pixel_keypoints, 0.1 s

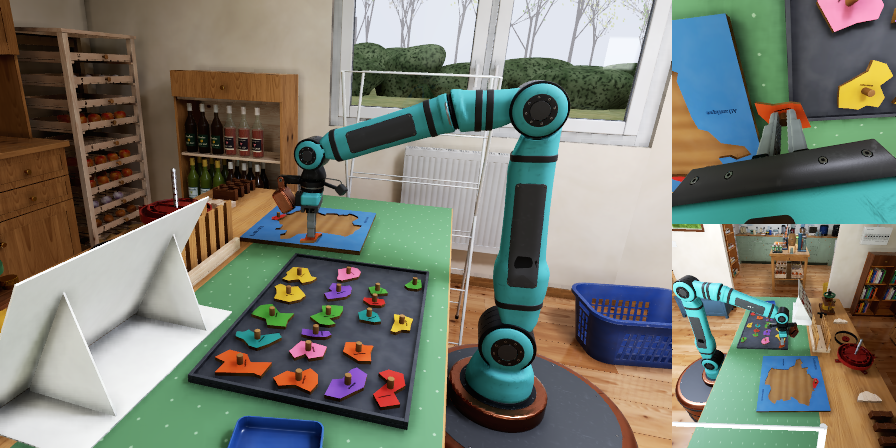R -69 22 1257, -4 94 33, -8 33 -94, 10. Camera 527, 4 -94 -33

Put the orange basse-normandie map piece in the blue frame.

R467441547467497542466501551
